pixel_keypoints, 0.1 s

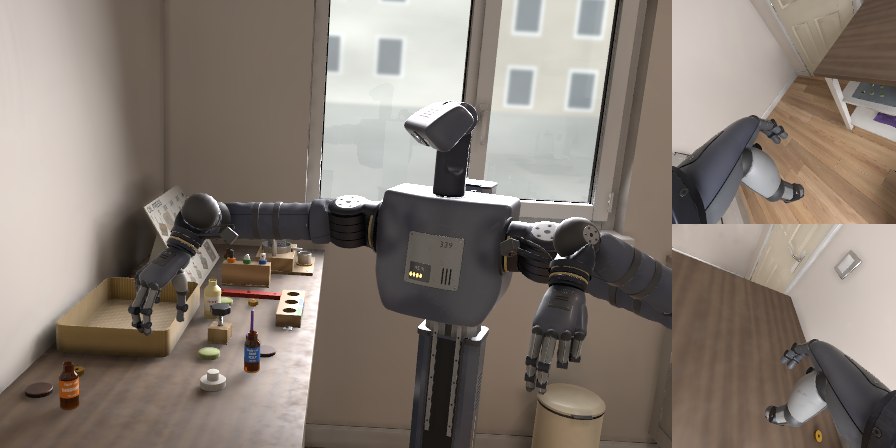R -326 183 1275, -5 97 22, -60 15 -78, 68, tips 14 6 124, 24 89 125, 6 88 125, -10 40 66, -21 39 59. L 320 231 1049, -6 97 23, 43 -18 88, 73, tips 15 -3 125, 24 -91 126, 7 -91 125, -10 -40 66, -22 -39 60. Base. Camera 682, 6 -97 -22

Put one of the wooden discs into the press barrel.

R301562500323644500280662500t500500500i500500500m500500500r500500500l500500500 L713611500708703502698738498t500501500i500500500m500500500r500500500l500500500 B500500500
